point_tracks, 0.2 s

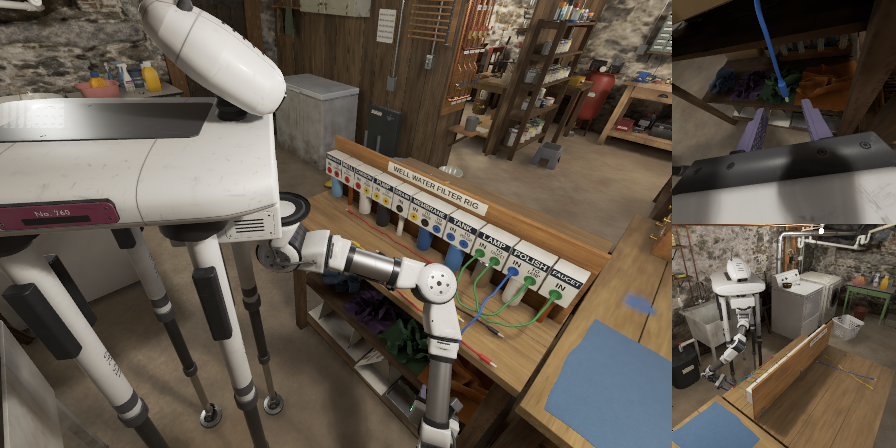R 271 476 865, 30 -7 95, 89 38 -25, 48. Base. Camera 1625, 4 -81 -59
0: (432.2, 424.2, 0.751)
1: (420.7, 388.2, 0.874)
2: (444.6, 401.0, 0.857)
base: (0.000, 0.000, 0.000)

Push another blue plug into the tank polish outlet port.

0: (433.8, 415.5, 0.770)
1: (424.8, 382.9, 0.891)
2: (443.7, 392.4, 0.877)
